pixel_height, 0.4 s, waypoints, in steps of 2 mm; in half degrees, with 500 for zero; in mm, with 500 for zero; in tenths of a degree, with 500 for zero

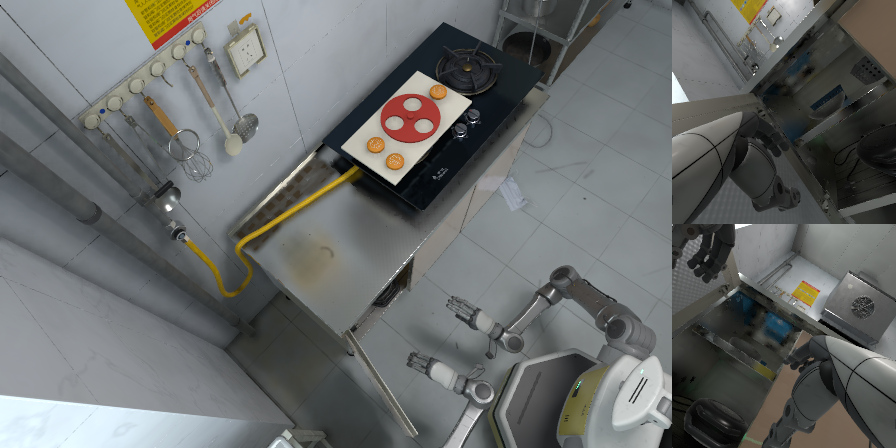R 267 1756 433, -77 37 52, -31 -93 21, 104, tips 9 -10 133, 25 112 135, 6 113 135, -11 113 131. L 112 1670 235, -63 71 32, 63 70 -32, 55, tips 13 -15 134, 25 -87 135, 7 -87 135, -11 -87 131. Base. Camera 1953, -10 90 42, 99 11 0

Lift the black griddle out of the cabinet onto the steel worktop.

R450316049t500500500i500500500m500500500r500500500 L417365093500500500499t500500500m500501500r499500500 B500500500
